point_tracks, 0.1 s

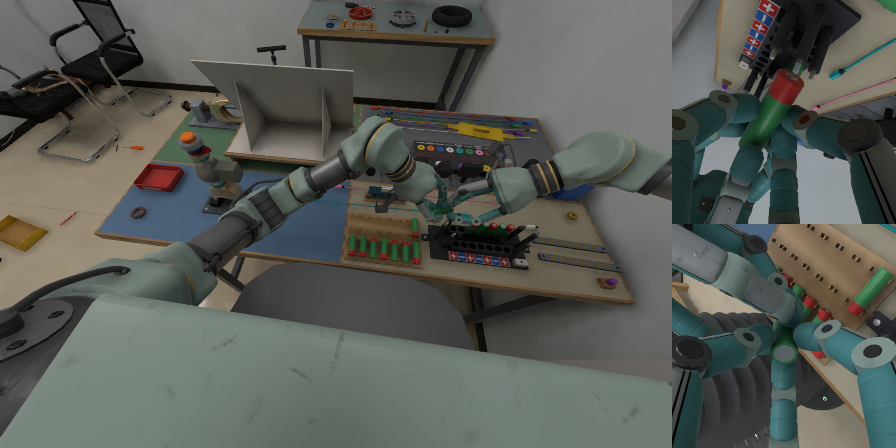R 269 -37 522, -71 29 64, 69 46 56, 15, tips 0 -16 147, 14 8 147, -14 8 148. L 243 -41 544, 70 45 56, -54 -18 82, 9, tips 0 6 147, 21 -14 147, -6 -3 146. Base. Camera 615, 0 -51 -86
0: (513.5, 186.6, 0.444)
1: (447.4, 203.1, 0.512)
2: (453.6, 210.6, 0.531)
3: (0.000, -0.016, 0.147)
4: (0.014, 0.008, 0.147)
5: (-0.014, 0.008, 0.148)
10: (409.7, 178.3, 0.477)
11: (429.7, 205.3, 0.556)
12: (440.7, 206.8, 0.532)
13: (0.000, 0.006, 0.147)
14: (0.021, -0.014, 0.147)
15: (-0.006, -0.003, 0.146)
base: (0.000, 0.000, 0.000)

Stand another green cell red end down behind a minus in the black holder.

0: (513.4, 186.6, 0.444)
1: (448.7, 204.7, 0.516)
2: (452.2, 209.0, 0.527)
3: (0.000, 0.000, 0.139)
4: (-0.004, -0.003, 0.135)
5: (0.006, -0.003, 0.135)
10: (409.8, 178.3, 0.477)
11: (431.5, 205.6, 0.552)
12: (438.9, 206.6, 0.535)
13: (0.000, 0.007, 0.147)
14: (0.022, -0.014, 0.147)
15: (-0.007, -0.003, 0.146)
